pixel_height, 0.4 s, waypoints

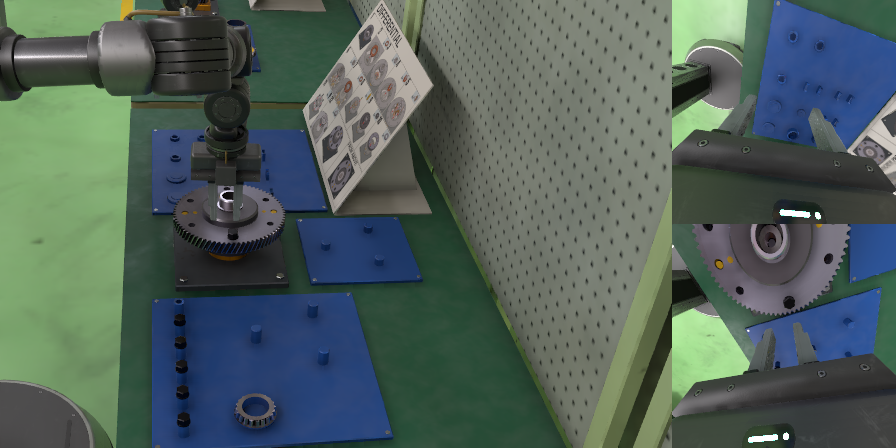R -112 833 1275, 1 100 0, 100 -1 9, 26. L -253 826 1702, 0 100 0, 98 0 21, 75. Base. Camera 987, 5 55 83, 100 -9 0

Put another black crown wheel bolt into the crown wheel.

R209227154500429500503 L177091161500500500500
